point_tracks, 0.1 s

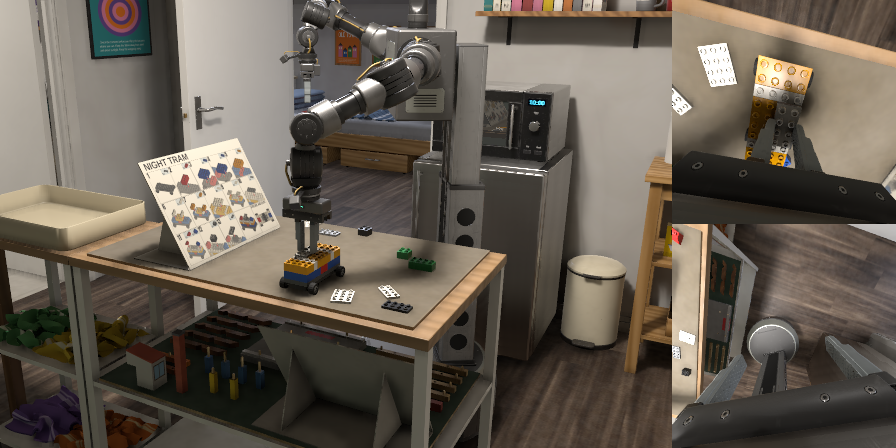R -101 -452 2452, 0 96 29, -3 -29 96, 110. L -69 55 1663, 0 96 29, -87 -14 47, 25. Base. Camera 637, 0 -96 -29
0: (306.4, 61.8, 2.417)
1: (306.5, 98.5, 2.390)
2: (306.9, 94.2, 2.514)
10: (305.7, 197.8, 1.628)
11: (298.4, 244.3, 1.673)
12: (314.2, 247.2, 1.652)
base: (0.000, 0.000, 0.000)

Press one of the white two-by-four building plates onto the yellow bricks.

0: (306.5, 61.9, 2.418)
1: (306.6, 98.5, 2.391)
2: (307.0, 94.3, 2.515)
10: (305.7, 197.6, 1.628)
11: (300.3, 244.4, 1.671)
12: (312.5, 246.6, 1.655)
